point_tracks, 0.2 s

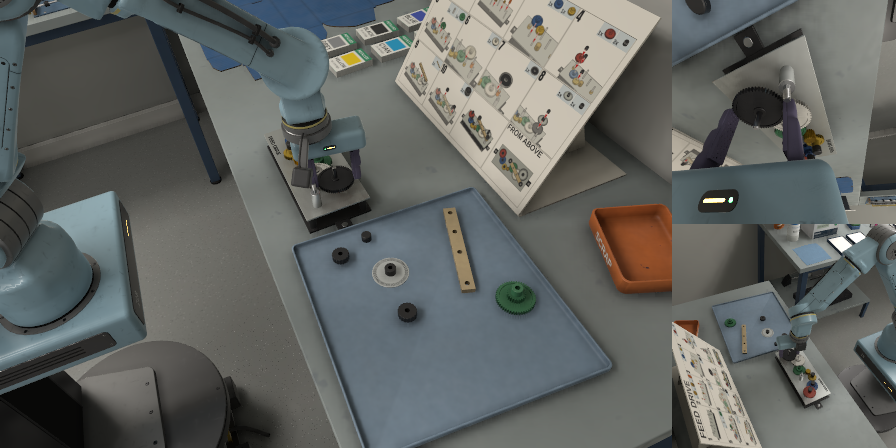R -28 -70 793, 13 67 73, -98 21 -2, 54. Base. Camera 589, -12 -67 -73
0: (303.0, 111.7, 0.706)
1: (340.4, 172.0, 0.794)
2: (292.9, 182.0, 0.792)
base: (0.000, 0.000, 0.000)

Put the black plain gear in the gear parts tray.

0: (303.1, 111.7, 0.706)
1: (337.2, 172.7, 0.794)
2: (296.1, 181.3, 0.792)
